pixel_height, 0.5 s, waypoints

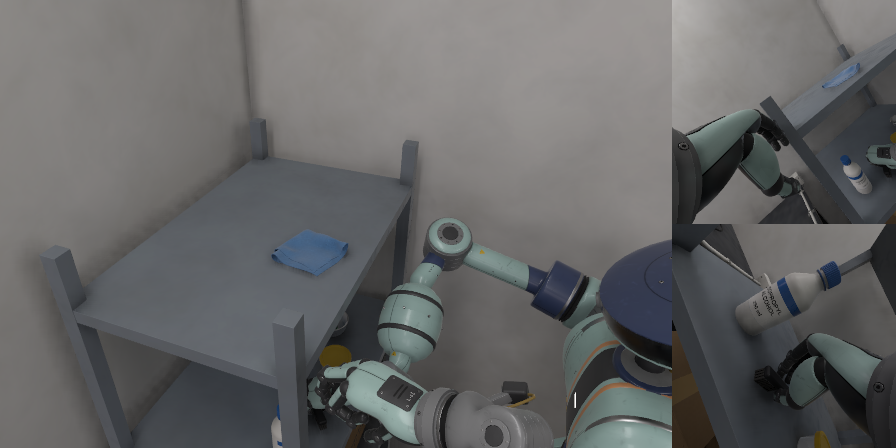R -37 887 708, -23 87 44, -97 -22 -9, 13, tips 14 33 125, 24 59 125, 6 63 124, -10 43 56. L 22 523 408, -38 88 28, 71 47 -52, 53, tips 15 -13 125, 24 -80 125, 6 -81 125, -10 -40 66. Camera 911, 0 52 85, 100 0 0

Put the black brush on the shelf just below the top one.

R316406024500500500503t500499500i500502500m500501500r500500500 L351413387500500500501t500500500m500500500r500500500
